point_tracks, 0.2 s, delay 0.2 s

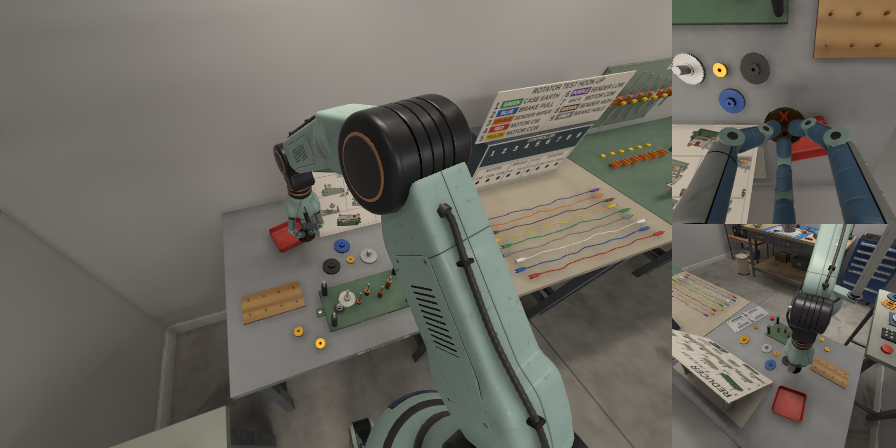R -88 19 754, 1 66 75, -98 -15 15, 11, tips 0 -13 146, 12 7 146, -11 6 147. Base. Camera 715, 0 -65 -76
0: (300.5, 199.4, 0.664)
1: (310.1, 230.2, 0.751)
2: (300.1, 228.6, 0.756)
3: (0.000, -0.013, 0.146)
4: (0.012, 0.007, 0.146)
5: (-0.011, 0.006, 0.147)
base: (0.000, 0.000, 0.000)

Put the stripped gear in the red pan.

0: (283.9, 191.7, 0.722)
1: (292.8, 220.7, 0.811)
2: (286.8, 219.7, 0.814)
3: (0.000, -0.001, 0.140)
4: (-0.003, -0.002, 0.136)
5: (0.005, -0.003, 0.136)
